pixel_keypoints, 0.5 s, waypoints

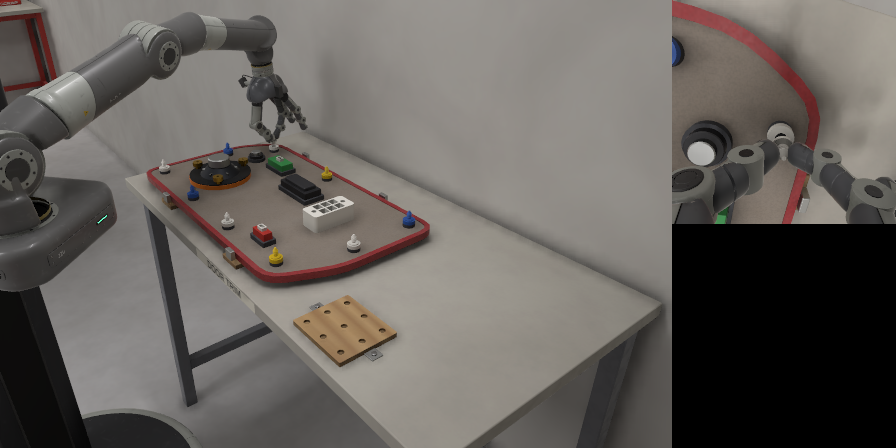R -183 -263 1667, 9 83 54, 68 -45 58, 5, tips 0 -16 175, 30 105 172, 0 13 178, -30 95 176. Base. Camera 1516, -2 -87 -48

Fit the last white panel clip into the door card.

R431309503435369505438367502t500522489i500503498m500467481r500501499 B500500501
